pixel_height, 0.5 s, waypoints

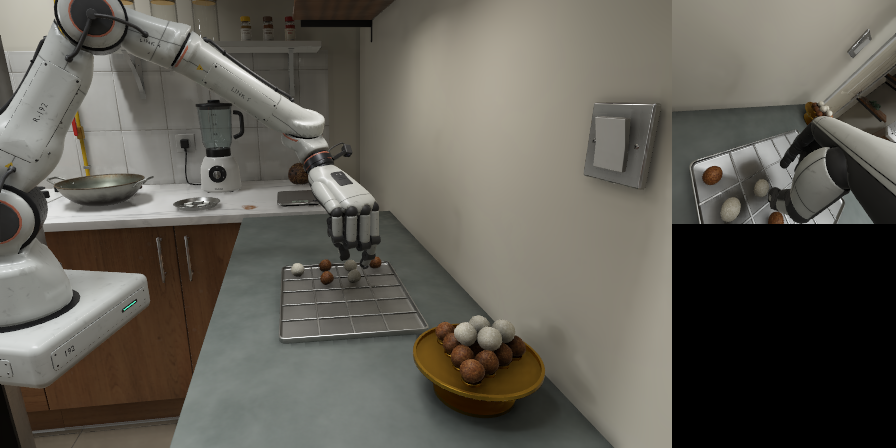R 34 322 842, 1 100 0, 65 -1 -76, 21, tips 21 37 176, 21 97 178, 9 62 105, -14 57 94, -30 55 84. Base. Camera 397, 0 29 96, 100 2 0

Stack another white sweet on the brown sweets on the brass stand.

R349254068501497501501t500500500i500499500m500501500l500500500 B500500500
